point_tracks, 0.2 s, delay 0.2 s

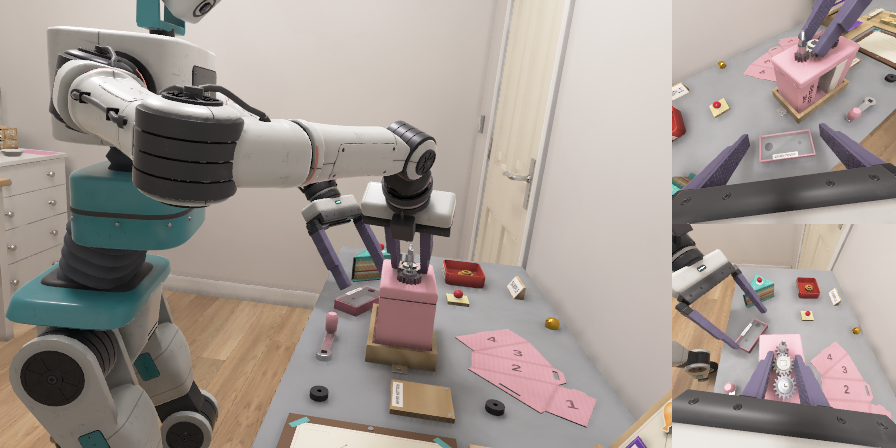R 125 64 834, 14 61 78, 94 16 -29, 37. L 56 100 989, 45 87 -19, -61 14 -78, 128. Base. Camera 396, 8 -97 -24
0: (407.5, 216.8, 0.740)
1: (392.6, 257.9, 0.842)
2: (426.4, 264.0, 0.825)
10: (336.2, 220.4, 1.012)
11: (340.9, 281.7, 0.931)
12: (382.9, 265.5, 1.047)
base: (0.000, 0.000, 0.000)

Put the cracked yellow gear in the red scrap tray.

0: (407.4, 218.1, 0.740)
1: (388.2, 258.3, 0.845)
2: (430.7, 265.9, 0.824)
10: (336.5, 220.3, 1.012)
11: (341.2, 281.5, 0.931)
12: (383.2, 265.3, 1.047)
